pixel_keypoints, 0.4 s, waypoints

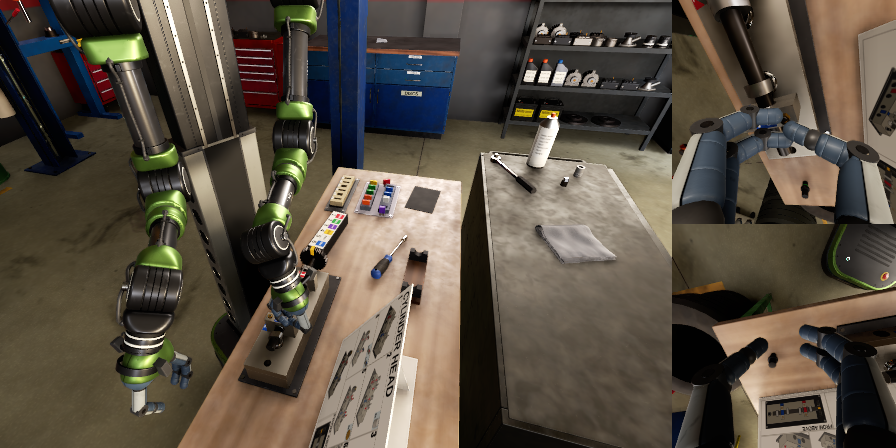R -321 324 664, 3 78 62, 38 -59 72, 35, tips 0 -27 146, 12 25 147, -12 25 147. L -111 229 809, -12 70 71, 76 52 -39, 0, tips 0 8 127, 12 -10 132, -12 2 126. Base. Camera 1599, -2 -79 -62

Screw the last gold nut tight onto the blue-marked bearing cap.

R310699500322772497344728503t500500500i500500500m500500500 L447603499453648501451637507t500484489i500520485m500506495
